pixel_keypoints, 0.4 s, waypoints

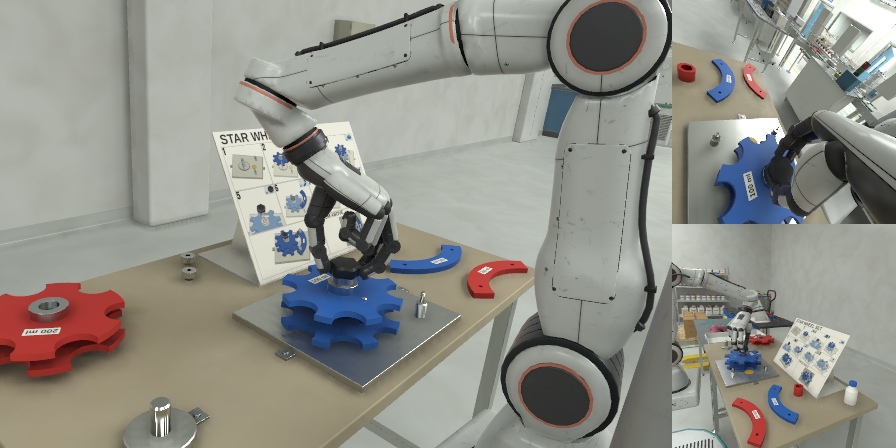R 16 62 837, -10 93 34, 99 7 10, 43, tips 16 32 176, 36 96 178, 9 98 178, -14 60 80, -31 59 72. Base. Camera 447, 10 -94 -33

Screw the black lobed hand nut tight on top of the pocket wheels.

R517451498493556501523560493t513521496i496488497m499488496r500502499l501500500 B500500500
